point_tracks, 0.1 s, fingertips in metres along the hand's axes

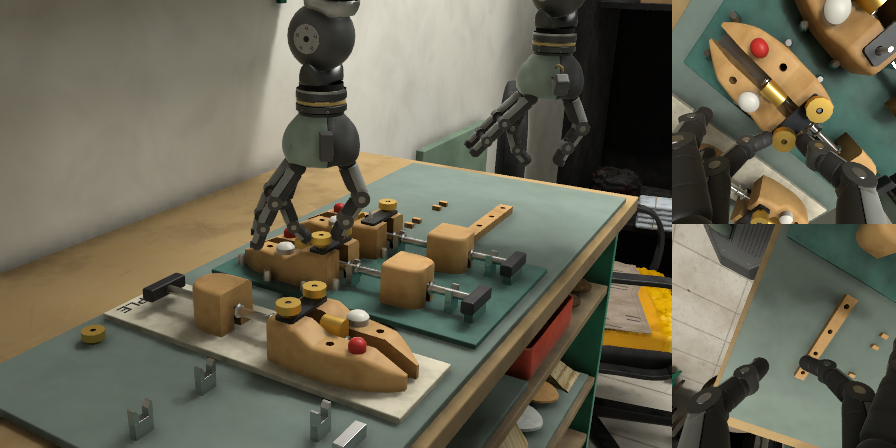R 303 -102 1111, 0 94 34, -100 -1 2, 31, tips 0 -25 145, 23 102 130, 0 23 146, -23 103 129. L -19 6 937, -1 94 34, 99 -4 14, 22, tips 0 21 145, 23 -77 145, 0 -19 147, -23 -80 145. Base. Camera 1320, 1 -94 -34
0: (549.9, 70.9, 1.071)
1: (559.0, 153.6, 1.111)
2: (524.3, 153.2, 1.112)
3 thumb: (0.000, -0.025, 0.145)
4 index: (0.023, 0.102, 0.130)
5 middle: (0.000, 0.023, 0.146)
6 ring: (-0.023, 0.103, 0.129)
10: (320.2, 133.1, 0.897)
11: (336.9, 227.5, 0.940)
12: (303.1, 228.9, 0.935)
13 thumb: (0.000, 0.021, 0.145)
14 index: (0.023, -0.077, 0.145)
15 middle: (0.000, -0.019, 0.147)
16 ring: (-0.023, -0.080, 0.145)
base: (0.000, 0.000, 0.000)

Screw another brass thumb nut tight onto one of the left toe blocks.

0: (549.4, 70.9, 1.071)
1: (558.7, 153.6, 1.111)
2: (523.8, 153.2, 1.112)
5 middle: (0.000, 0.024, 0.146)
10: (319.5, 133.1, 0.897)
11: (333.5, 225.0, 0.949)
12: (305.2, 231.7, 0.925)
13 thumb: (0.000, 0.022, 0.144)
14 index: (0.023, -0.078, 0.145)
15 middle: (0.000, -0.018, 0.146)
